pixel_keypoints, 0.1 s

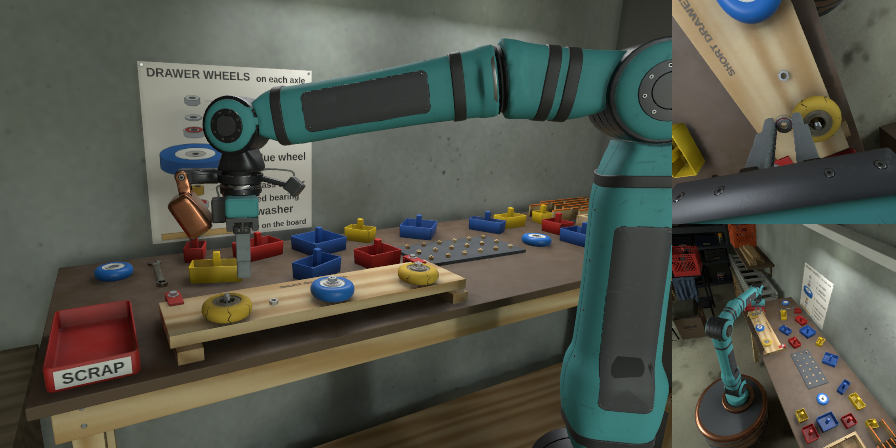R -149 69 736, -1 97 23, 21 23 -95, 20. Base. Camera 345, 1 -97 -24

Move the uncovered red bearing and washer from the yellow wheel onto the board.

R415475545417576531418583559 B500500500
